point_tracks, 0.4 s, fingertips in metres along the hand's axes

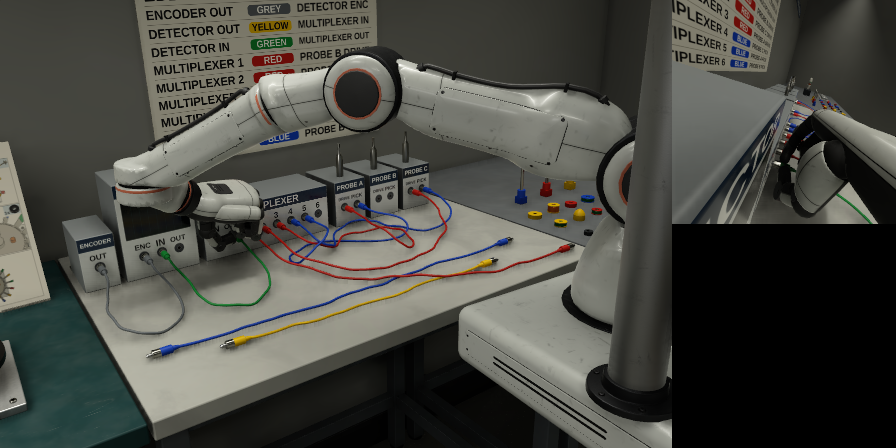R -195 32 1242, 7 68 73, 82 -46 35, 0, tips 22 52 154, 28 78 158, 9 64 89, -14 61 80, -31 59 73. Base. Camera 482, -4 -94 -34
0: (226.0, 196.2, 1.155)
1: (233.5, 241.2, 1.239)
2: (242.2, 236.5, 1.246)
3 thumb: (0.022, 0.052, 0.154)
4 index: (0.028, 0.078, 0.158)
5 middle: (0.009, 0.064, 0.089)
6 ring: (-0.014, 0.061, 0.080)
7 little: (-0.031, 0.059, 0.073)
base: (0.000, 0.000, 0.000)

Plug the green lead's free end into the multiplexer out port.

0: (224.0, 194.5, 1.161)
1: (231.3, 239.2, 1.245)
2: (240.1, 234.5, 1.253)
3 thumb: (0.030, 0.070, 0.145)
4 index: (0.030, 0.058, 0.145)
6 ring: (-0.014, 0.060, 0.080)
